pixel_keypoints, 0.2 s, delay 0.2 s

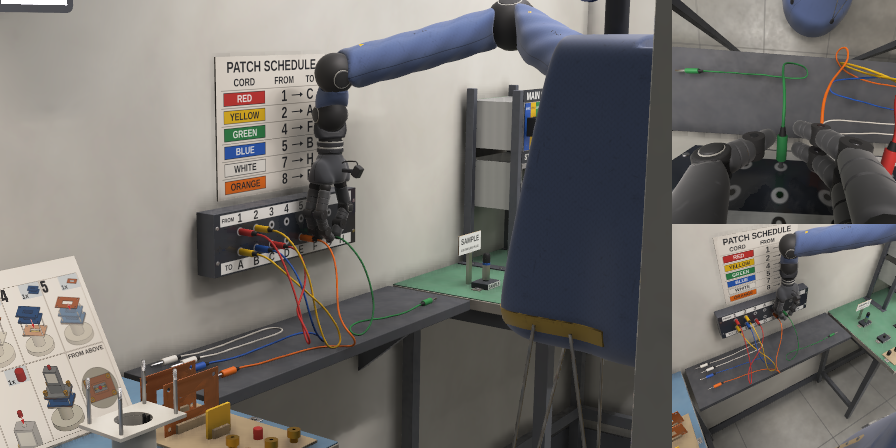R -13 16 2387, 0 98 18, -61 14 -78, 21, tips 0 -22 177, 15 21 178, -15 21 178. Base. Camera 1481, 0 -98 -18

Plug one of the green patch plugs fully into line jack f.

R493431500498508499489511501t500503500i500497500m500497500
